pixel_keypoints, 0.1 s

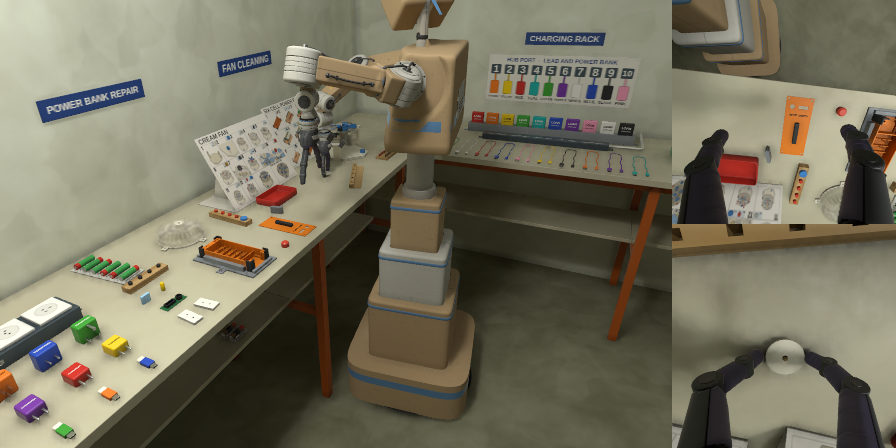R -44 -229 2030, 4 89 45, -21 45 -87, 47, tips 0 -32 146, 0 32 147. L -80 -171 1524, 4 89 46, -33 45 -83, 126, tips 0 75 146, 0 -74 147. Base. Camera 1587, -4 -89 -46

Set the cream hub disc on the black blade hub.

R488381500490418496488424504t500506500i500494500 B500500500
